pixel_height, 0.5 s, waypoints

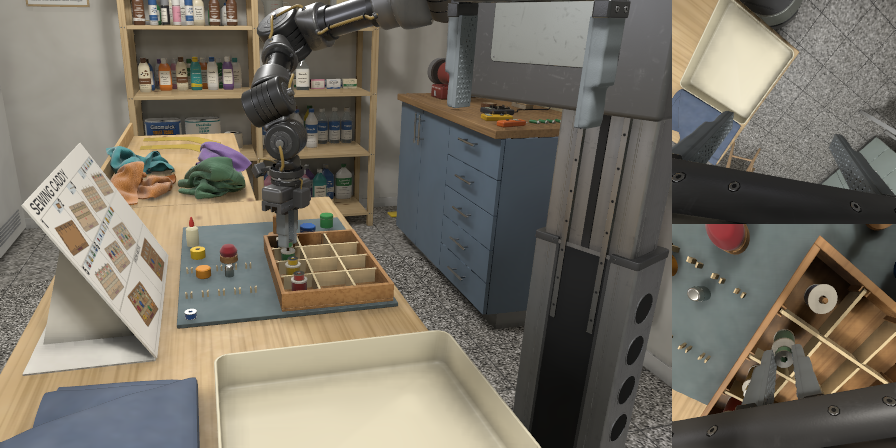R -96 429 1106, -1 100 0, 49 1 87, 20. L 144 59 457, 0 100 0, 60 0 -80, 110. Base. Camera 505, 0 34 94, 100 -1 0

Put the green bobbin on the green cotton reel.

R287243065500500500481 L517100446 B500500500
